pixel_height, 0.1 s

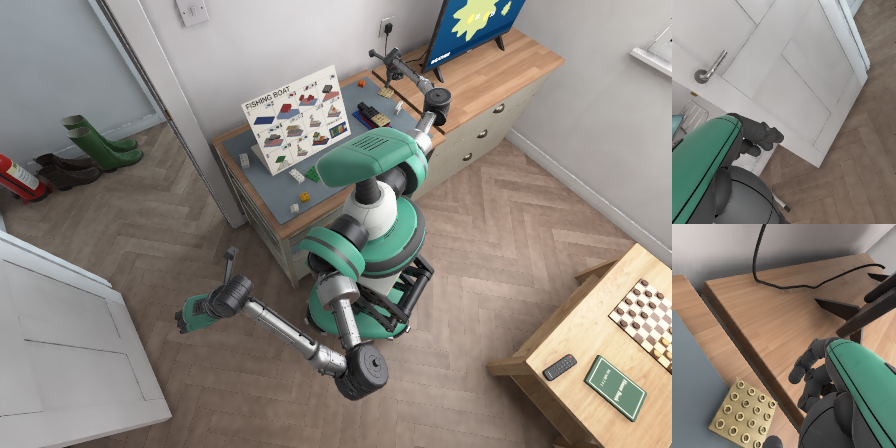R 310 978 1306, 0 100 1, 50 0 86, 34, tips 16 13 111, 15 81 111, 6 43 74, -10 40 66, -22 39 60. L -281 789 153, 0 100 -1, 100 0 9, 96, tips 15 12 123, 21 -106 124, 4 -106 125, -13 -107 122, -28 -104 102. Base. Camera 1054, 4 88 46, 100 -4 0

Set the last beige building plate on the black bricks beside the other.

R389083071500504499500t500500500i500500501m500500500l500500500 L211312265 B500500500
